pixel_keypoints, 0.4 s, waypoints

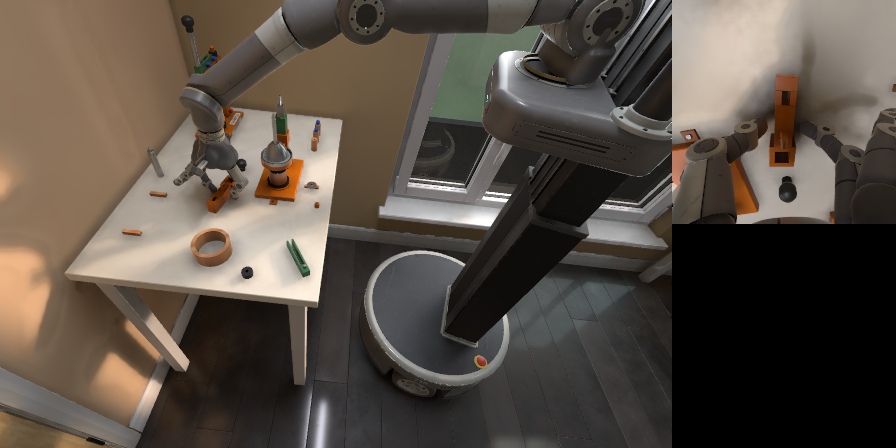R -329 -100 918, -12 66 74, -95 -29 10, 44, tips 0 -35 175, 30 122 159, 0 32 178, -30 124 157. Base. Camera 1426, 8 -67 -74

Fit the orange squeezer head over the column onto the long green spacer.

R380397500393450501381445498t500513500i500503497m500486500r500500501 B500500500
